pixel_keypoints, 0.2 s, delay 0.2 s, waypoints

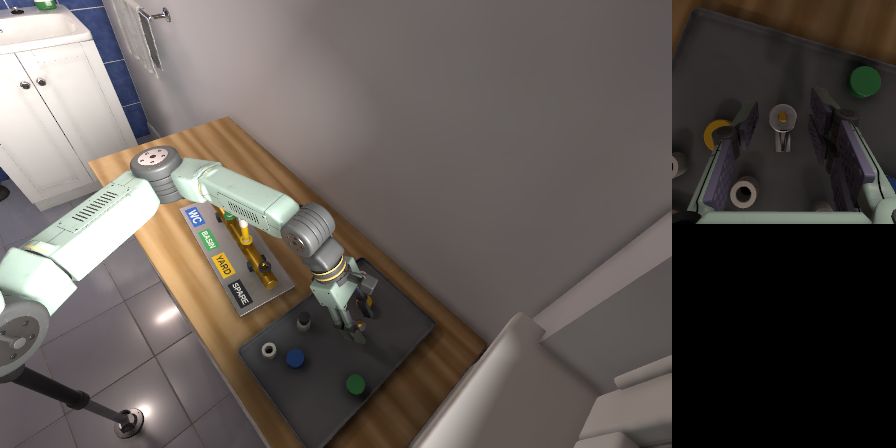R 48 200 662, 38 78 50, -49 63 -60, 48. Base. Camera 688, 10 -65 -75

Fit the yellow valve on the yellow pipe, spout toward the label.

R499590519527630519514669519 B500500500
